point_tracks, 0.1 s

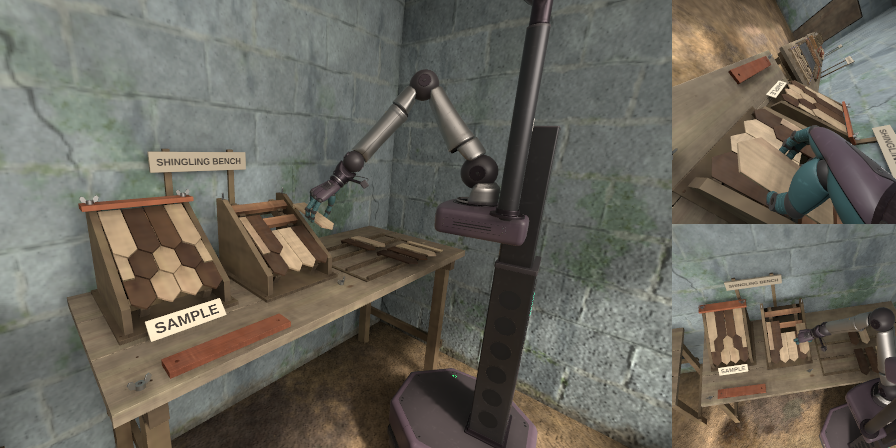R -64 -26 1179, -27 84 47, -71 15 -69, 53, tips 14 12 124, 23 80 125, 6 80 125, -10 43 56, -22 42 51. Base. Camera 1264, 4 -97 -25
0: (326.1, 186.4, 1.123)
1: (324.8, 214.5, 1.204)
2: (309.9, 217.2, 1.154)
3: (0.014, 0.012, 0.124)
4: (0.023, 0.080, 0.125)
5: (0.006, 0.080, 0.125)
6: (-0.010, 0.043, 0.056)
7: (-0.022, 0.042, 0.051)
base: (0.000, 0.000, 0.000)

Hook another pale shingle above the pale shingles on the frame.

0: (310.1, 185.1, 1.101)
1: (307.0, 213.1, 1.180)
2: (294.4, 215.1, 1.140)
3: (0.015, 0.031, 0.121)
4: (0.023, 0.070, 0.124)
5: (0.006, 0.072, 0.123)
7: (-0.021, 0.041, 0.051)
